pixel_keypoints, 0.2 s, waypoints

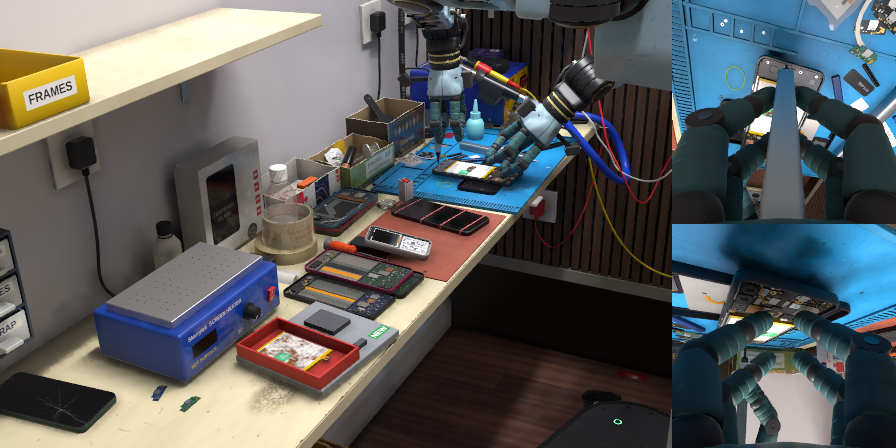R 308 -116 1647, -67 65 36, -7 42 -90, 14, tips 19 -16 130, 19 15 131, -19 15 131, -19 -15 131. L 220 -173 1686, 12 92 38, 28 -40 87, 7, tips 19 13 131, 19 -10 131, -19 -5 130, -19 5 130. Base. Camera 645, -5 -91 -42

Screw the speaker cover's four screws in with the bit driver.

R709346502661409498662414506t500510497i500483493m500482493r500518493 L605273506604359508612362514t499484493i499525486m500520488r500480488 B500500500
